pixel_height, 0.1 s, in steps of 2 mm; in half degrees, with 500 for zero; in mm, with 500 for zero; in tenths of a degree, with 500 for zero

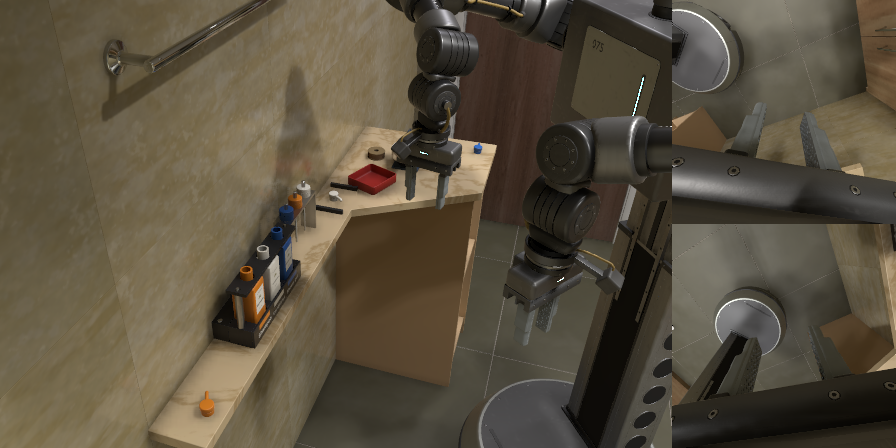R 173 652 1085, 0 100 0, -85 0 53, 52. L 287 651 712, 0 100 0, -81 0 -59, 38. Base. Camera 1743, 0 55 84, 100 0 0

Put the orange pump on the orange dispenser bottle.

R424196545 L532327546 B500500438
